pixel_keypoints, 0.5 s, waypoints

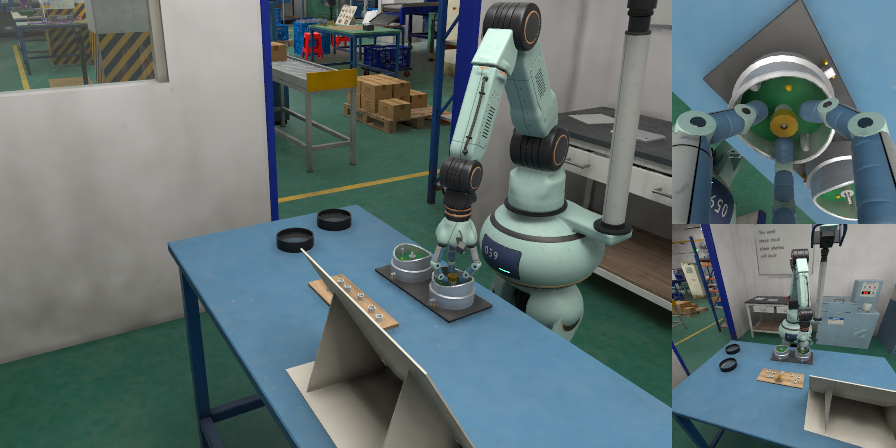R 277 122 1422, 1 92 39, -83 -21 51, 34, tips 0 -25 146, 21 12 146, -22 12 146. Base. Camera 749, 0 -92 -39

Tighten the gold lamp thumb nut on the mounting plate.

R619506500625569520606579480t500500500i501500500m500500500 B500500500
